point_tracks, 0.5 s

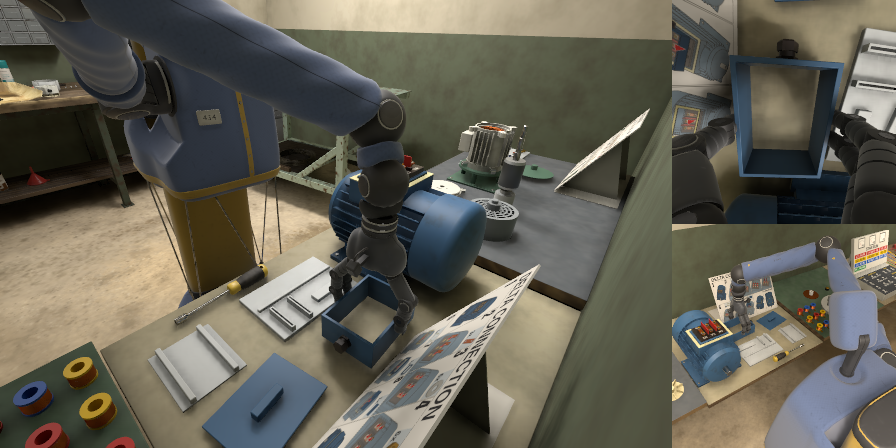R 67 162 651, -3 86 51, -77 -34 53, 111, tips 0 -68 177, 15 65 178, -15 65 178. Camera 534, 2 -86 -51
0: (374.7, 256.1, 0.589)
1: (398.5, 322.3, 0.616)
2: (343.0, 290.6, 0.685)
3: (0.000, -0.068, 0.177)
4: (0.015, 0.065, 0.178)
5: (-0.015, 0.065, 0.178)

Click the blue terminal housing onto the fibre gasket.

0: (380.7, 202.8, 0.550)
1: (402.2, 274.5, 0.579)
2: (349.5, 249.1, 0.642)
3: (0.000, -0.018, 0.170)
4: (0.015, 0.026, 0.175)
5: (-0.015, 0.026, 0.174)
